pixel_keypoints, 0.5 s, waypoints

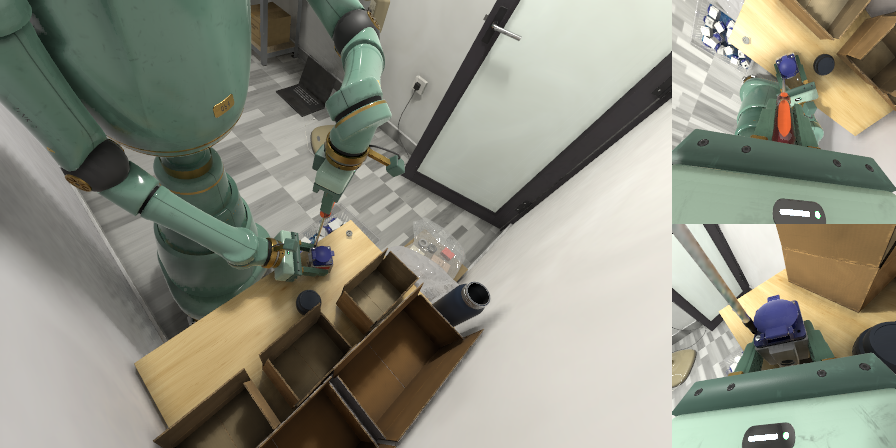R -39 95 773, 80 20 56, 15 85 -51, 51. L -12 -44 590, -21 54 81, -40 71 -58, 23. Base. Camera 1461, 20 -54 -82

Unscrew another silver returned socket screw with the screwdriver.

R441544502482538498486571505 L505400496486465516496467480
